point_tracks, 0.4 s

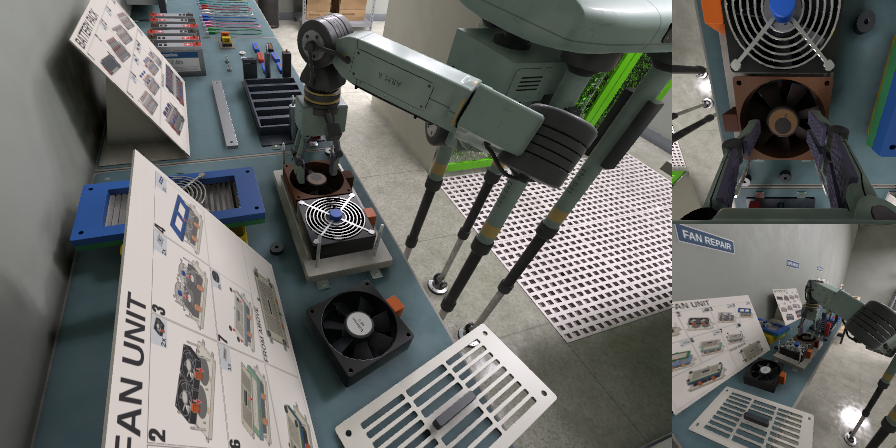R -39 -114 728, -10 71 70, -95 15 -29, 60. Base. Camera 513, 9 -71 -70
0: (319.7, 113.6, 0.644)
1: (334.2, 165.6, 0.739)
2: (296.8, 169.8, 0.716)
base: (0.000, 0.000, 0.000)

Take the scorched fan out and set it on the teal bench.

0: (319.3, 120.8, 0.654)
1: (333.8, 171.1, 0.749)
2: (296.9, 175.5, 0.727)
